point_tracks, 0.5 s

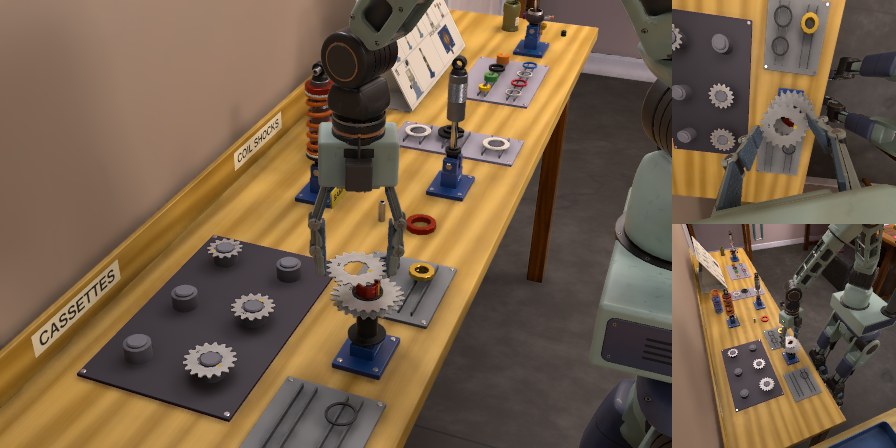R 27 45 1166, 0 85 53, 100 0 0, 78. Base. Camera 806, 0 -85 -53
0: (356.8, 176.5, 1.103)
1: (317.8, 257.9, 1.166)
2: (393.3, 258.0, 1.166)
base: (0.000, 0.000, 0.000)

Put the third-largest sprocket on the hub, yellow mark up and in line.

0: (369.4, 184.8, 1.109)
1: (332.6, 264.4, 1.175)
2: (403.8, 266.4, 1.170)
